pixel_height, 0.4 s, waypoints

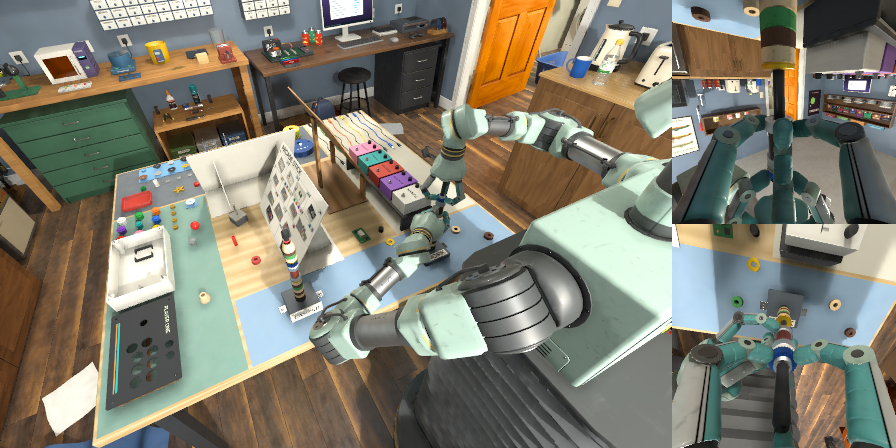R 280 615 718, 0 100 -1, 100 0 7, 25, tips 0 -21 132, 16 11 132, -18 9 132. L 273 662 719, 48 18 86, -80 49 35, 27, tips 0 16 138, 20 -16 151, 19 10 120. Base. Camera 857, -4 70 71, 100 5 0

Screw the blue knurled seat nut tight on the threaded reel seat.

R441198242500616500486t500517489i478486481m524488480 L437210196500501499485t500487492i489514495m500500500 B500500500
